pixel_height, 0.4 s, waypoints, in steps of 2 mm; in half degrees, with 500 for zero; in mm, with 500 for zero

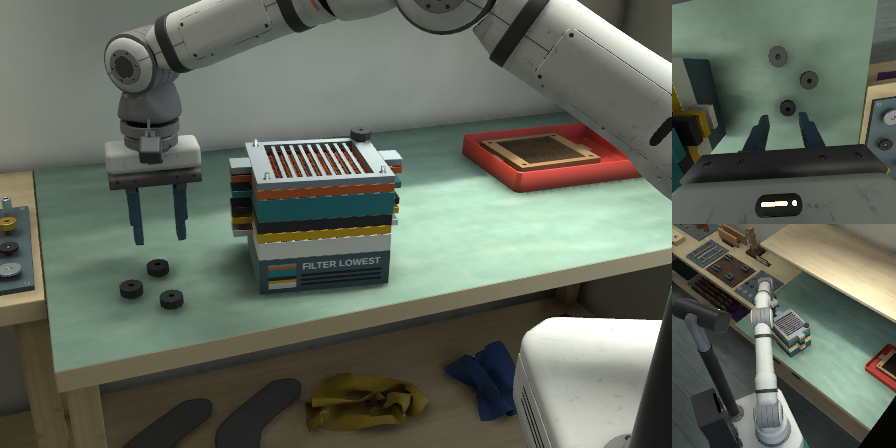R -215 439 847, 1 100 -1, -95 0 -31, 42. Camera 1302, 1 45 90, 100 -3 0

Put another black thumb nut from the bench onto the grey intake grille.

R156263408500490501500
